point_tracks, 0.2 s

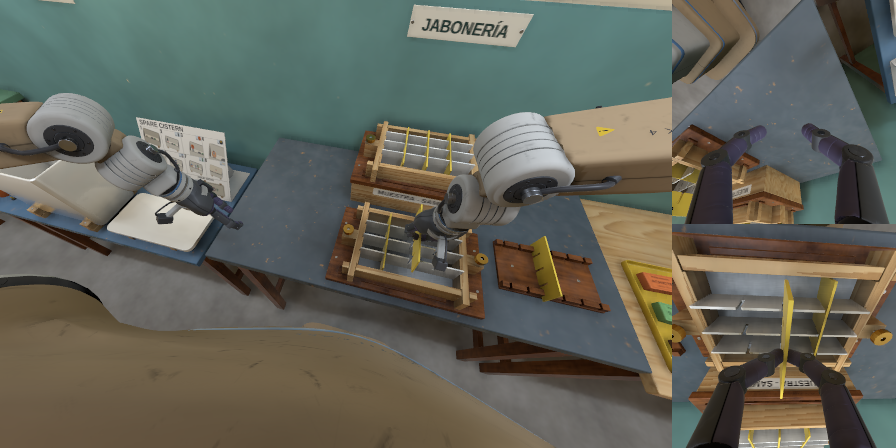R 198 31 526, 2 26 96, -97 -23 9, 0, tips 0 -6 145, 0 7 146. L -265 -20 576, 27 33 91, -64 -65 42, 40, tips 0 29 146, 0 -28 147. Base. Head 15 57. Camera 604, 0 -54 -84
0: (441.3, 222.8, 0.410)
1: (423.4, 237.4, 0.525)
2: (414.9, 235.4, 0.527)
3: (0.000, -0.006, 0.145)
4: (0.000, 0.007, 0.146)
10: (192.4, 194.5, 0.467)
11: (226.7, 207.8, 0.588)
12: (237.2, 222.6, 0.563)
13: (0.000, 0.029, 0.146)
14: (0.000, -0.028, 0.147)
base: (0.000, 0.000, 0.000)
head: (0.261, 0.995)

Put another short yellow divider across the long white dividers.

0: (440.5, 224.4, 0.416)
1: (422.4, 238.1, 0.531)
2: (414.0, 236.1, 0.533)
3: (0.000, 0.019, 0.130)
4: (0.000, -0.031, 0.120)
10: (192.6, 194.4, 0.467)
11: (226.8, 207.8, 0.588)
12: (237.2, 222.6, 0.563)
